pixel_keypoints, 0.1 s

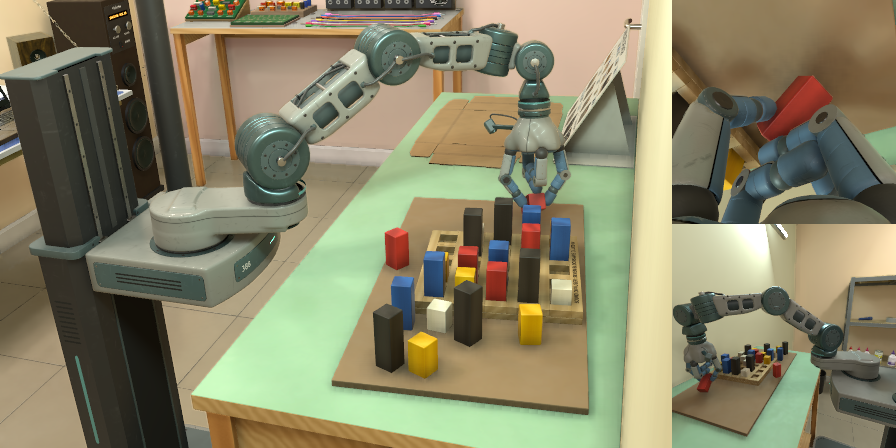R 384 -51 1503, 8 96 28, 100 -8 2, 27, tips 0 -23 158, -16 0 128, 0 23 158, 22 0 96. Base. Camera 1536, -7 -90 -42

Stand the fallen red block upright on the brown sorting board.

R686365512682459501698456503t500507497i497500497m500488494r501500502 B500500500
